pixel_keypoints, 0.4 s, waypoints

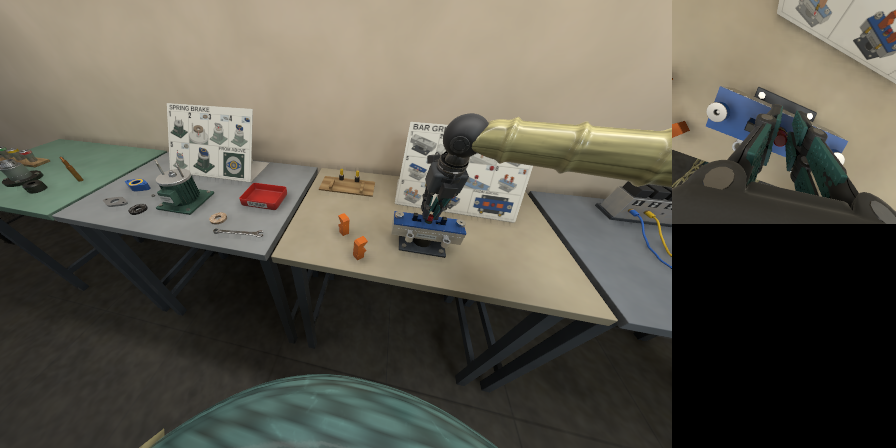R 276 -42 653, 1 62 79, 100 6 -7, 17. Base. Camera 532, 0 -74 -67

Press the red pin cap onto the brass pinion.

R609427496586474497601476496 B500500500
